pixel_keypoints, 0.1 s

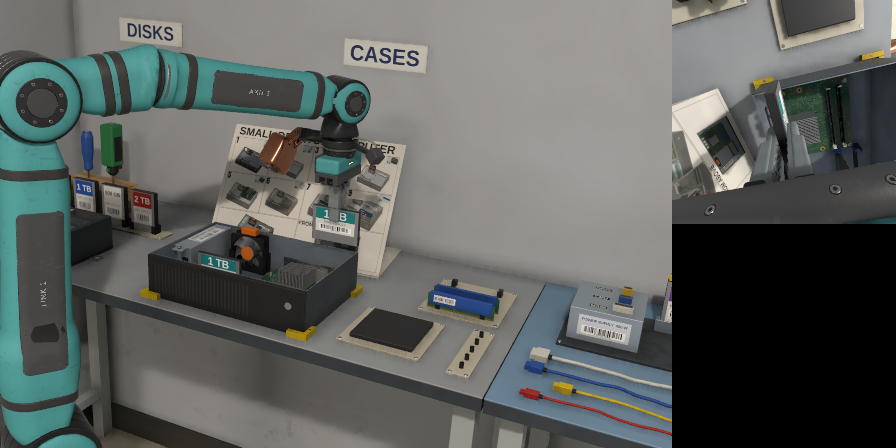R 1 -19 1458, -5 95 32, -43 27 -86, 9. Base. Camera 1430, 5 -94 -32

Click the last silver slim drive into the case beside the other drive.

R457386488458474486454478491 B500500500
